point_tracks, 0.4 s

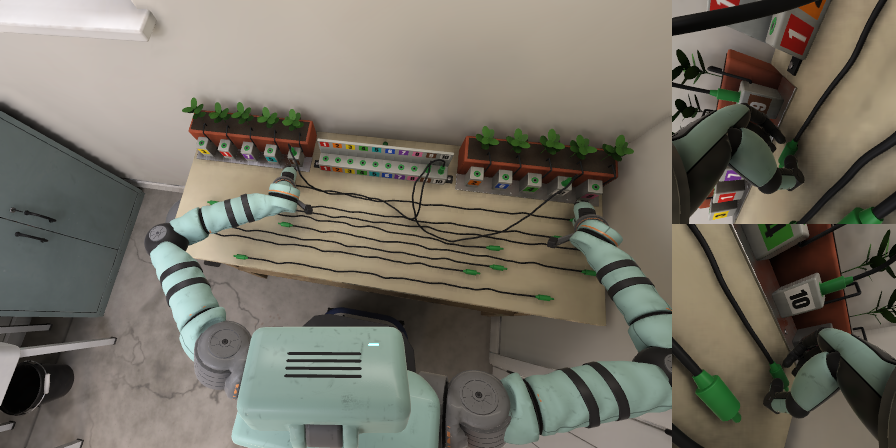R 656 -9 910, 47 28 84, 18 -96 22, 10, tips 15 23 91, 14 56 92, 6 36 62. L -150 -123 1029, -27 18 95, -17 96 -23, 10, tips 14 -23 91, 14 -56 92, 5 -36 62. Base. Camera 940, -10 -27 -96
0: (583.9, 205.2, 0.809)
1: (576.9, 224.9, 0.906)
2: (577.1, 214.4, 0.913)
3: (0.015, 0.023, 0.091)
4: (0.014, 0.056, 0.092)
5: (0.006, 0.036, 0.062)
10: (291.5, 170.2, 0.915)
11: (284.9, 187.6, 1.025)
12: (286.9, 178.4, 1.032)
13: (0.014, -0.023, 0.091)
14: (0.014, -0.056, 0.092)
15: (0.005, -0.036, 0.062)
base: (0.000, 0.000, 0.000)

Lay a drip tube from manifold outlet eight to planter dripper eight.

0: (582.7, 206.2, 0.813)
1: (576.0, 224.3, 0.911)
2: (576.1, 216.4, 0.916)
3: (0.015, 0.028, 0.091)
4: (0.015, 0.051, 0.092)
5: (0.006, 0.036, 0.061)
10: (291.8, 171.3, 0.919)
11: (285.5, 187.5, 1.030)
12: (287.0, 180.3, 1.035)
13: (0.015, -0.027, 0.091)
14: (0.015, -0.051, 0.092)
15: (0.005, -0.037, 0.062)
